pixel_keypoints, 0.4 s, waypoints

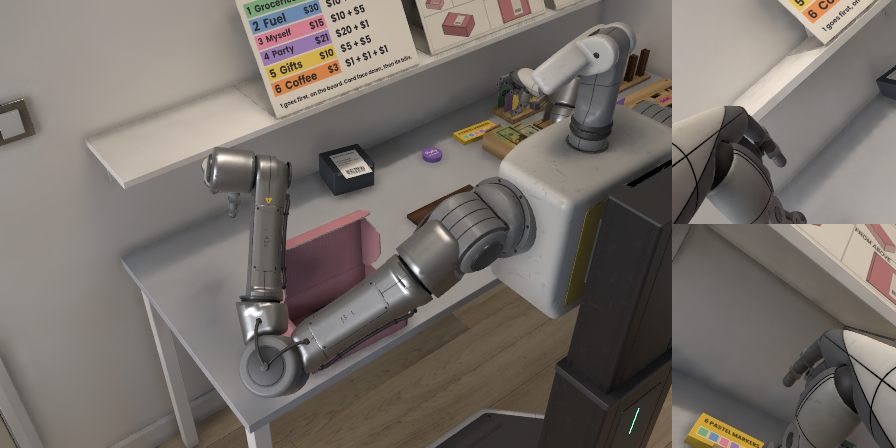R 470 -342 2024, -28 38 88, -39 -88 26, 43, tips 12 10 134, 17 92 135, 7 47 80, -11 44 72. L -217 -52 1494, -6 62 78, 35 75 -56, 34, tips 13 -16 134, 16 -85 135, 7 -47 80, -11 -43 71. Base. Camera 1198, -3 -77 -63

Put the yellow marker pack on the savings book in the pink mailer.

R671281533658335529646305532t500500500i500499500m500500500r500500500 L389400501397476500389444502t499500500i500500500m500501500r500500500 B500500500
